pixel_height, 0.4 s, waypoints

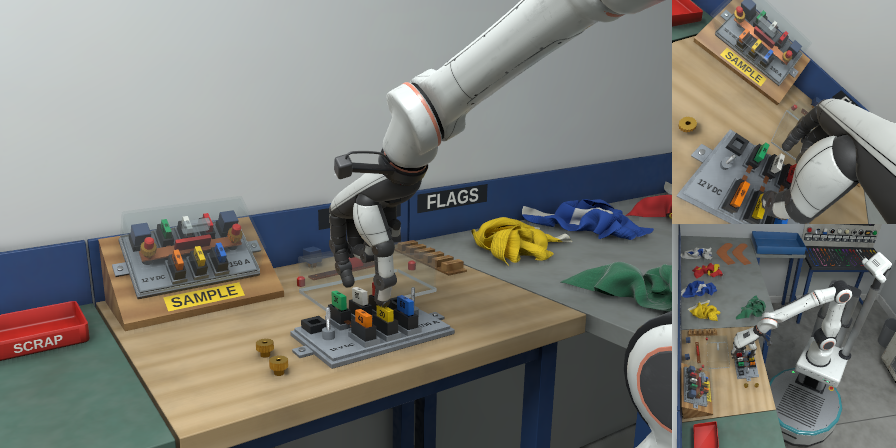R 35 340 928, 4 100 0, -49 2 87, 46, tips 21 20 177, 21 113 178, 9 62 105, -14 57 94, -31 56 85. Base. Camera 415, 0 26 97, 100 2 0

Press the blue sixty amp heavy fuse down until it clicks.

R382270089503500501501t501500500i500501500m500500500r500500500l500500499 B500500500
